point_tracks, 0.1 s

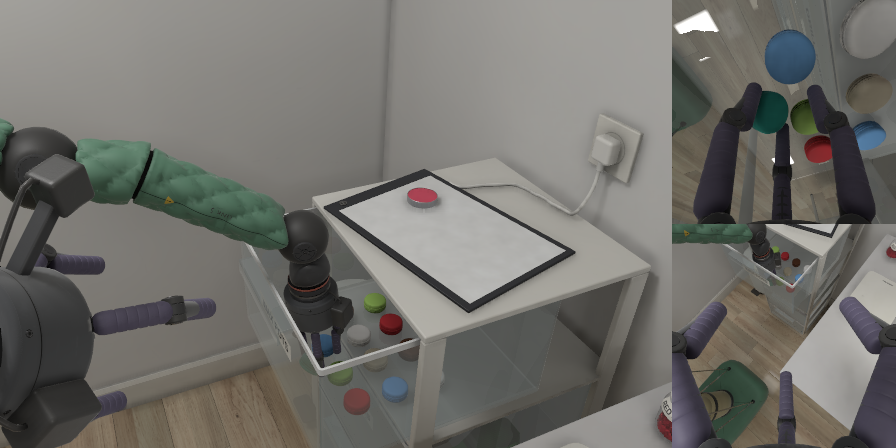R -141 72 450, 36 6 93, 91 -25 -33, 102. L -25 216 1023, 10 81 58, 85 -37 38, 48. Camera 1431, 0 -84 -54
0: (-1.9, 342.1, 0.338)
1: (76.0, 338.8, 0.470)
2: (212.0, 305.7, 0.430)
10: (311.3, 300.3, 0.954)
11: (337.2, 345.0, 1.036)
12: (301.9, 363.6, 1.010)

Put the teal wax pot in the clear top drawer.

0: (-1.3, 342.0, 0.338)
1: (76.5, 338.8, 0.470)
2: (212.4, 305.5, 0.430)
10: (310.4, 304.0, 0.955)
11: (333.4, 349.9, 1.037)
12: (300.1, 366.7, 1.011)
